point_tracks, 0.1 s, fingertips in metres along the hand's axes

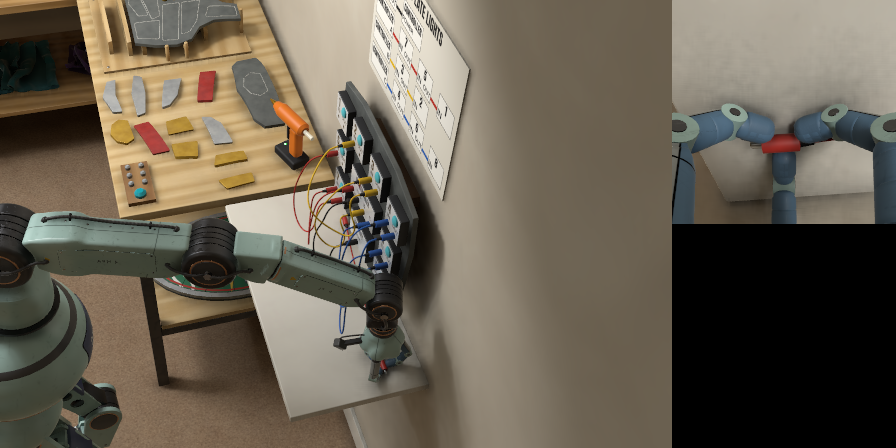R 97 308 1925, 1 66 76, 33 -72 62, 18, tips 0 -16 132, 14 8 133, -15 9 133. Base. Camera 2425, 5 -67 -74
0: (381.4, 334.4, 1.835)
1: (377.3, 372.6, 1.914)
2: (382.4, 358.5, 1.937)
3 thumb: (0.000, -0.016, 0.132)
4 index: (0.014, 0.008, 0.133)
5 middle: (-0.015, 0.009, 0.133)
base: (0.000, 0.000, 0.000)

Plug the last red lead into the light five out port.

0: (381.3, 334.9, 1.836)
1: (377.3, 372.7, 1.916)
2: (382.1, 359.3, 1.938)
3 thumb: (0.000, -0.017, 0.132)
4 index: (0.011, 0.007, 0.132)
5 middle: (-0.014, 0.008, 0.131)
